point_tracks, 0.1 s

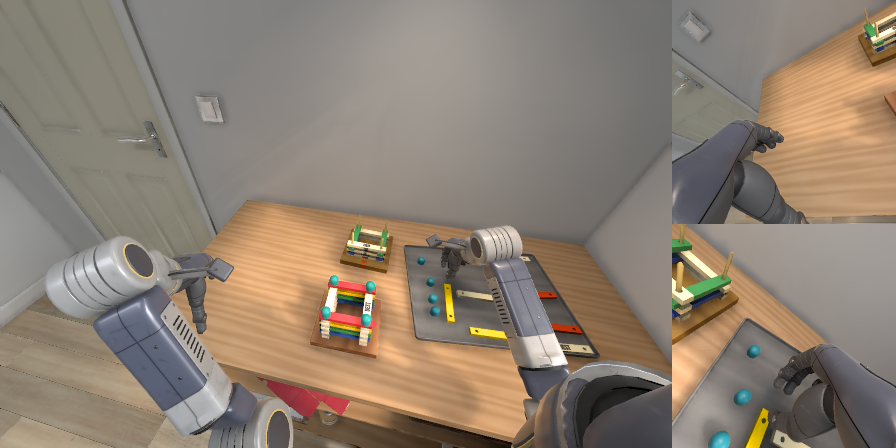R 310 125 709, 0 77 64, 21 -63 75, 24, tips 15 28 125, 24 66 126, 6 67 125, -10 41 66, -21 39 59. L -243 142 492, 0 77 64, 13 63 -77, 96, tips 15 12 123, 21 -106 124, 4 -106 125, -13 -107 122, -28 -104 102. Base. Camera 626, 0 -77 -64
0: (461.1, 236.5, 0.632)
1: (448.2, 274.5, 0.692)
2: (446.3, 262.5, 0.725)
3: (0.015, 0.028, 0.125)
4: (0.024, 0.066, 0.126)
5: (0.006, 0.067, 0.125)
6: (-0.010, 0.041, 0.066)
7: (-0.021, 0.039, 0.059)
10: (185.4, 253.3, 0.416)
11: (200.2, 325.1, 0.448)
12: (215.4, 273.2, 0.537)
13: (0.015, 0.012, 0.123)
14: (0.021, -0.106, 0.124)
15: (0.004, -0.106, 0.125)
16: (-0.013, -0.107, 0.122)
17: (-0.028, -0.104, 0.102)
base: (0.000, 0.000, 0.000)

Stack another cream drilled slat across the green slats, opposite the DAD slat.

0: (480.4, 247.7, 0.627)
1: (466.3, 285.4, 0.686)
2: (463.4, 272.8, 0.720)
10: (185.4, 253.3, 0.416)
11: (200.1, 325.1, 0.448)
12: (215.4, 273.2, 0.537)
